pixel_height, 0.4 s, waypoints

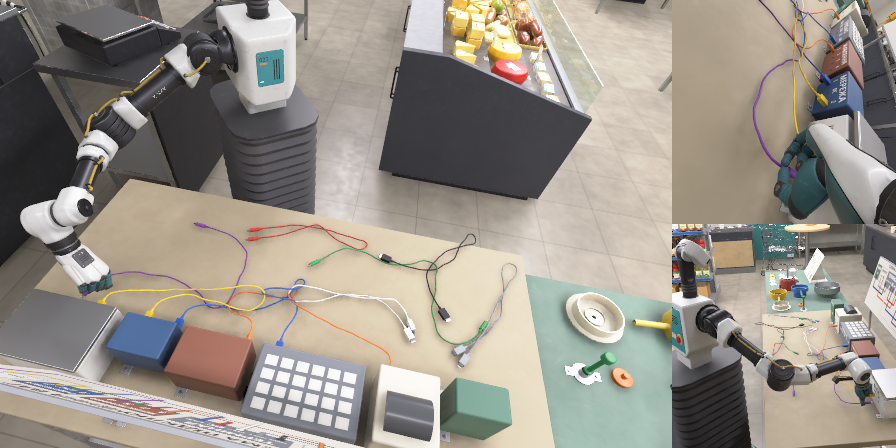R -579 874 504, -30 95 -12, 89 23 -39, 0, tips 17 37 106, 19 53 108, 7 45 63, -10 43 56, -22 42 51. Base. Camera 910, 5 75 66, 100 -7 0

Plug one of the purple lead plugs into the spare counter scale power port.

R090292030500476503501t501504498i501495497m500499500r500500500l500500500 B500500500
